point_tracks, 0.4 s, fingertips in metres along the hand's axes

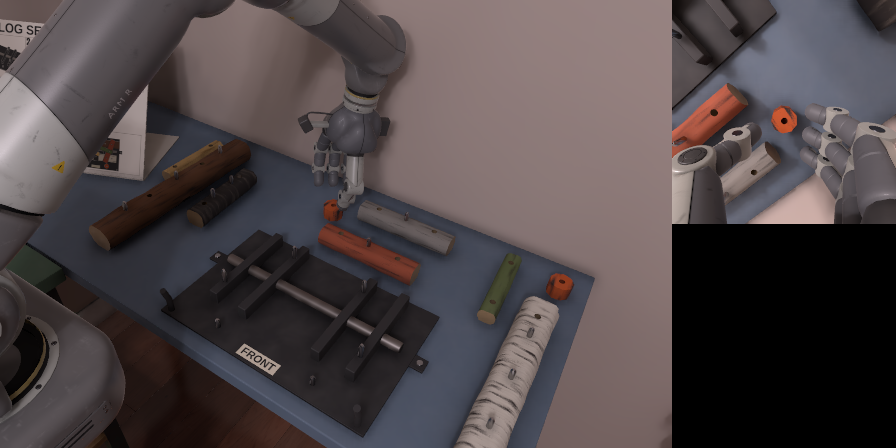R 5 -72 979, -19 76 62, -25 -65 71, 50, tips 0 -40 176, 30 33 178, 0 33 178, -30 33 178. Base. Camera 640, 3 -77 -64
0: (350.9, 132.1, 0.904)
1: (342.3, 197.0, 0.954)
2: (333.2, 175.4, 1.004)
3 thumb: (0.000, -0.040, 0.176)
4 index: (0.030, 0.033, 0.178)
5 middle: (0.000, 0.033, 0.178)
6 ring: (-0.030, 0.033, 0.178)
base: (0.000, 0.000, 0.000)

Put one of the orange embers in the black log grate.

0: (347.4, 145.9, 0.924)
1: (339.0, 208.7, 0.974)
2: (330.5, 187.0, 1.024)
3 thumb: (0.000, -0.038, 0.176)
4 index: (0.030, 0.035, 0.178)
5 middle: (0.000, 0.035, 0.178)
6 ring: (-0.030, 0.035, 0.178)
